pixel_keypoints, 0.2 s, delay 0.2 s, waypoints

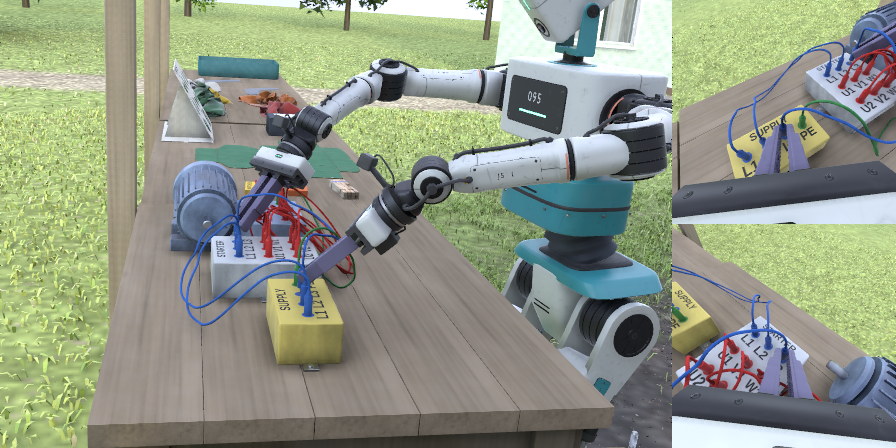R -185 -2 1506, -54 79 -30, -72 -25 65, 11. L -45 83 1259, -74 58 34, 23 -26 94, 11. Base. Camera 1369, 7 -96 -29

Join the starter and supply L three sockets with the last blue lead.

R439429500409503503402499499 L524514500473575497470581505 B499500500
